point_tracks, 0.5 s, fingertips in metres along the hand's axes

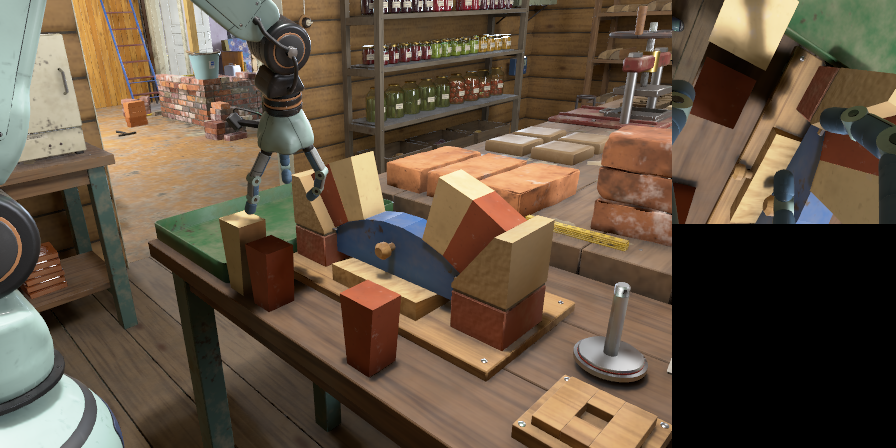R -81 -61 891, 1 79 61, 75 -41 52, 90, tips 0 -80 147, 34 20 147, -34 20 146. Base. Camera 454, -4 -93 -37
0: (283.6, 125.1, 0.818)
1: (262.1, 200.0, 0.863)
2: (312.7, 176.3, 0.920)
3 thumb: (0.000, -0.080, 0.147)
4 index: (0.034, 0.020, 0.147)
5 middle: (-0.034, 0.020, 0.146)
base: (0.000, 0.000, 0.000)

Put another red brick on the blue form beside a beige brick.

0: (279.5, 160.2, 0.810)
1: (253.9, 230.7, 0.861)
2: (305.6, 205.8, 0.917)
3 thumb: (0.000, -0.079, 0.147)
